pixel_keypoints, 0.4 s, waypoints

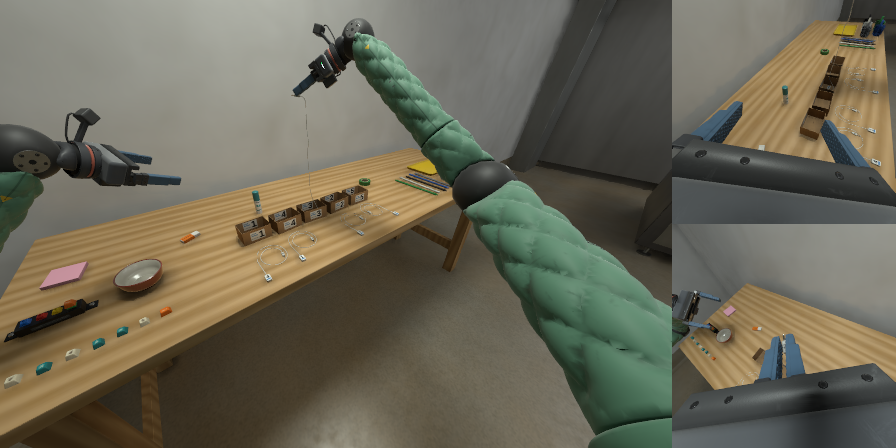R -114 -403 678, -82 39 41, 15 -54 83, 7. L -441 -135 561, 36 -9 93, 82 50 -27, 110. Camera 470, 0 -84 -54

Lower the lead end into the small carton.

R493344651466381619466379606 L259406501340435501309402501
